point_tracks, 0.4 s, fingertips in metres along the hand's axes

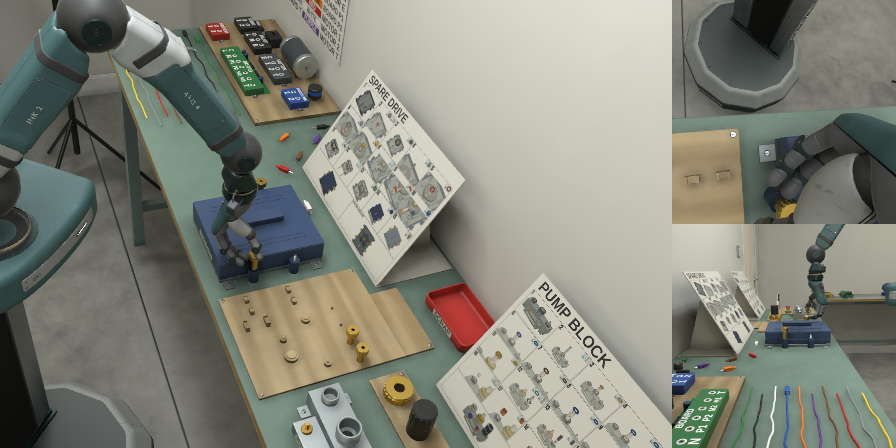R -173 64 1432, 45 79 40, -80 16 58, 28, tips 15 25 124, 24 68 125, 6 68 125. Base. Camera 1109, 12 -73 -67
0: (216.4, 206.5, 1.383)
1: (256.8, 253.4, 1.418)
2: (239.3, 256.7, 1.446)
3 thumb: (0.015, 0.025, 0.124)
4 index: (0.024, 0.068, 0.125)
5 middle: (0.006, 0.068, 0.125)
base: (0.000, 0.000, 0.000)

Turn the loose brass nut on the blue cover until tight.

0: (222.3, 219.3, 1.361)
1: (268.0, 251.4, 1.429)
2: (248.0, 261.0, 1.443)
